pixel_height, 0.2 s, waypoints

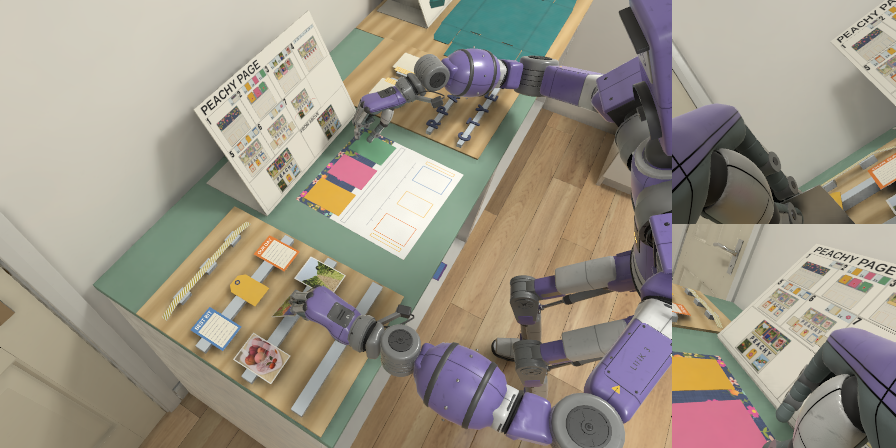R 72 883 883, -36 89 -28, -90 -41 -17, 9, tips 15 29 125, 15 63 126, 6 44 75, -10 40 66. L -67 865 413, -62 70 35, 61 71 -35, 0, tips 15 -38 125, 23 -49 125, 6 -52 126, -10 -40 63. Base. Camera 947, 0 82 57, 100 0 0

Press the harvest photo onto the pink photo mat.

R363135064500500500501t500500500i500501500m500500500r500500500 L305278105500501500500t501494498i501499500m500502499r500500499 B500500500
